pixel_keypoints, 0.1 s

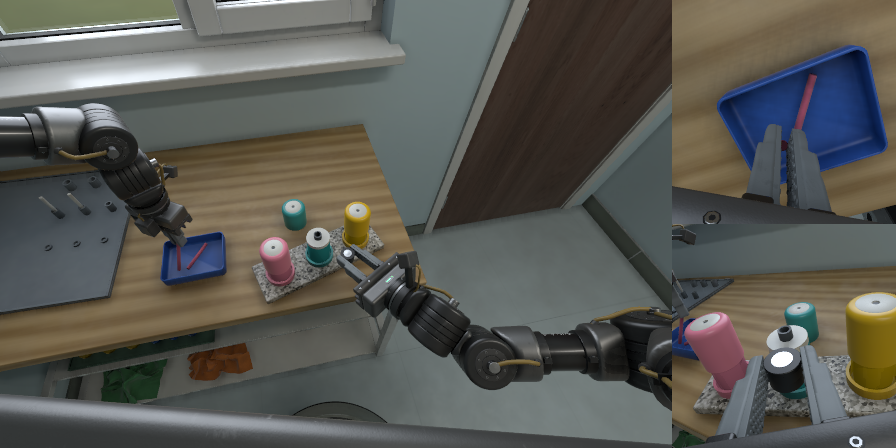R 26 64 636, -65 -45 61, 75 -54 39, 27. L -356 35 730, 0 59 81, 93 29 -22, 7. Base. Camera 691, 0 -58 -81

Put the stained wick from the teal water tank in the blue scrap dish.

R558600500509551508516543492 L319472500352526497334517504 B500500500
